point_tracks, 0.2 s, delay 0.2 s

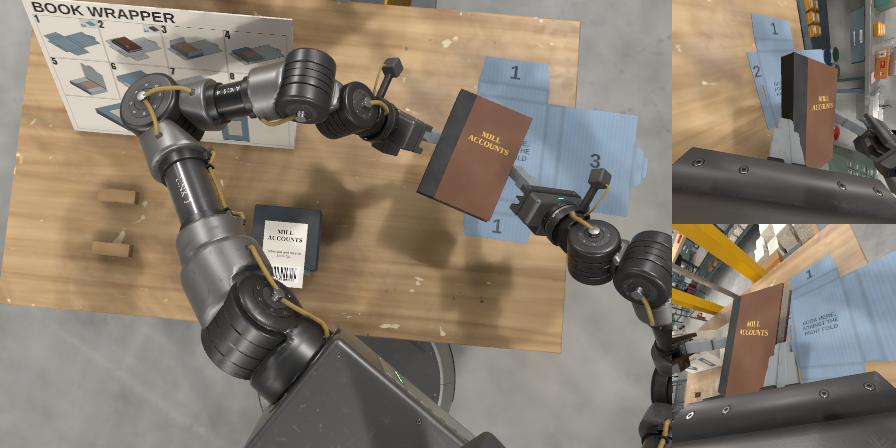R 305 -83 1130, -33 -60 73, 89 8 46, 0. L 161 -148 1137, 71 9 70, 59 46 -66, 0. Base. Camera 1270, 0 -8 -100
0: (557.8, 215.6, 1.043)
1: (512.6, 172.5, 1.126)
2: (521.7, 173.8, 1.135)
10: (383.6, 121.5, 1.053)
11: (434.9, 137.4, 1.130)
12: (426.7, 133.0, 1.143)
base: (0.000, 0.000, 0.000)

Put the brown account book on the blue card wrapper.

0: (556.8, 215.3, 1.042)
1: (511.2, 172.1, 1.124)
2: (520.3, 173.3, 1.134)
10: (384.4, 121.9, 1.052)
11: (436.2, 137.9, 1.128)
12: (428.0, 133.5, 1.142)
base: (0.010, 0.000, 0.023)
